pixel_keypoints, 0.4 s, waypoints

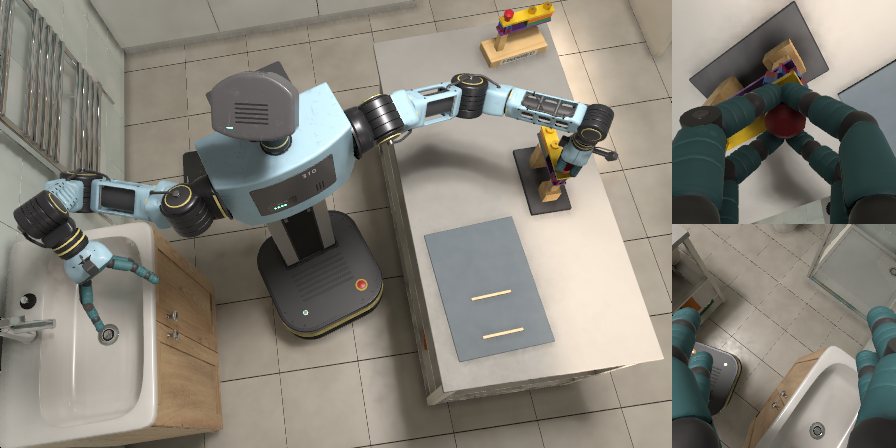R -416 146 1101, 49 74 46, -70 65 -31, 112, tips 19 -66 131, 19 66 131, -19 66 131, -19 -66 131. L 621 -156 1513, 7 36 93, -42 86 -30, 0, tips 20 5 130, 19 -8 130, -19 -7 130, -19 9 130. Base. Camera 2379, -7 -36 -93

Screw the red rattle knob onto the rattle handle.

R246545500 L742380500724414502731411498t499492497i500512495m500512494r500487494 B500500500
